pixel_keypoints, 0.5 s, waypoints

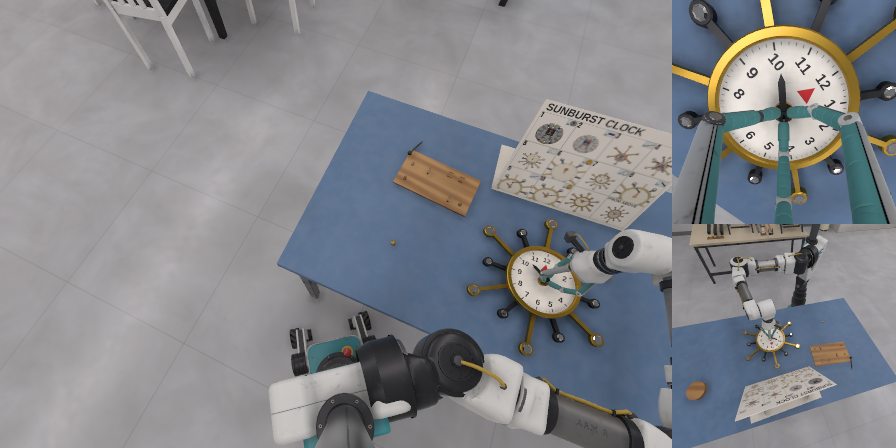R 610 159 883, 1 36 93, 100 4 -2, 9, tips 0 -11 199, 10 5 199, -10 5 199. Base. Camera 1756, -1 -36 -93

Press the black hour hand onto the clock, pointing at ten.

R739568507706582506712582506t500511496i489491495m510492495 B500500500
